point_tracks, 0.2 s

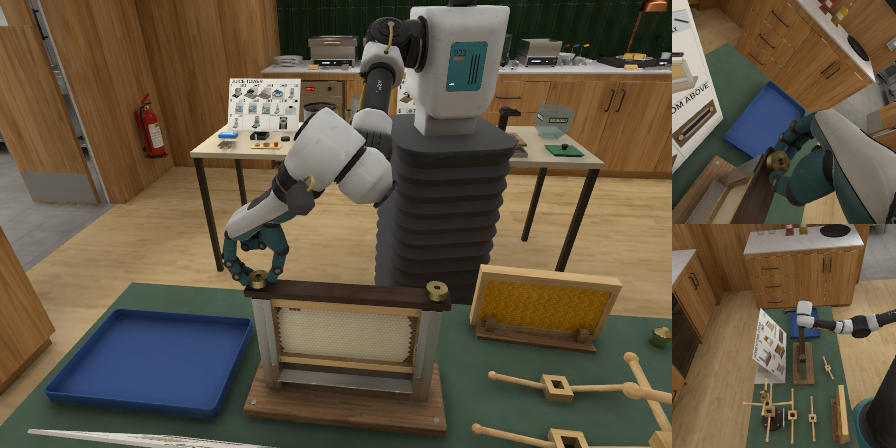R -113 75 568, 2 86 51, -100 -3 8, 22, tips 15 29 123, 24 67 125, 6 65 124, -10 40 64, -21 39 57. Base. Camera 599, -2 -86 -50
0: (248.1, 201.6, 0.507)
1: (272.5, 274.1, 0.566)
2: (244.9, 273.0, 0.569)
3: (0.015, 0.029, 0.123)
4: (0.024, 0.067, 0.125)
5: (0.006, 0.065, 0.124)
6: (-0.010, 0.040, 0.064)
7: (-0.021, 0.039, 0.057)
base: (0.000, 0.000, 0.000)

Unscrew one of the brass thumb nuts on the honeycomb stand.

0: (247.3, 201.1, 0.508)
1: (266.9, 271.1, 0.573)
2: (248.9, 274.9, 0.565)
3: (0.016, 0.041, 0.121)
4: (0.023, 0.058, 0.123)
5: (0.006, 0.061, 0.123)
6: (-0.010, 0.040, 0.061)
7: (-0.020, 0.040, 0.055)
